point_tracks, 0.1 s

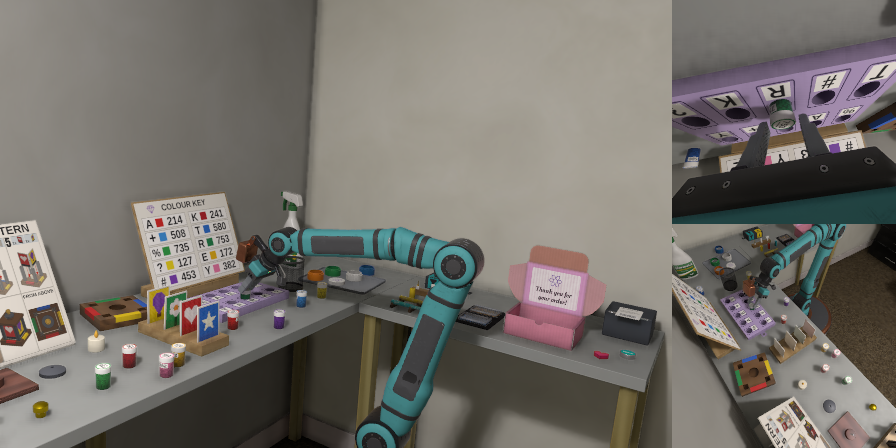R -292 208 1978, -60 68 43, -48 12 -87, 41. Camera 1609, 7 -98 -19
0: (266.0, 262.5, 1.926)
1: (251.6, 284.4, 2.004)
2: (240.2, 288.4, 1.951)

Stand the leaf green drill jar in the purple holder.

0: (265.1, 254.8, 1.914)
1: (250.8, 277.1, 1.993)
2: (238.5, 281.3, 1.935)
